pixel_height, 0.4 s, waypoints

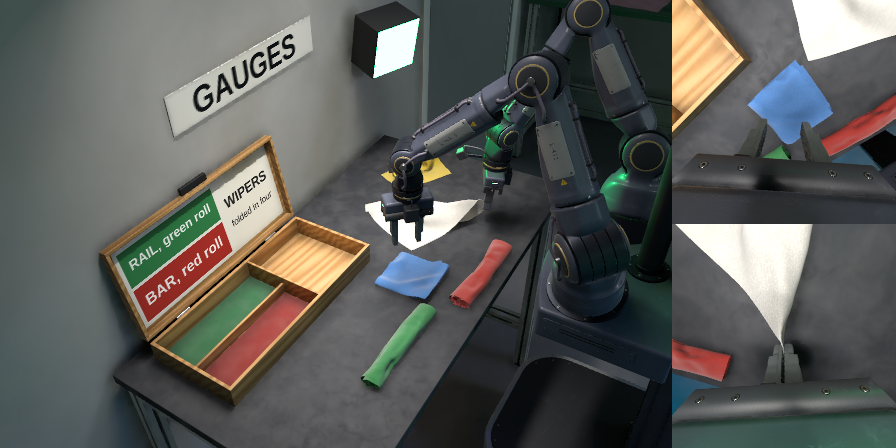R 332 1010 1343, -9 100 2, 16 0 99, 2. L 102 942 1139, -1 100 0, 98 1 19, 45. Base. Camera 1068, -4 62 79, 100 7 0

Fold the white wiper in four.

R486203057500500500498 L411230100500479499500
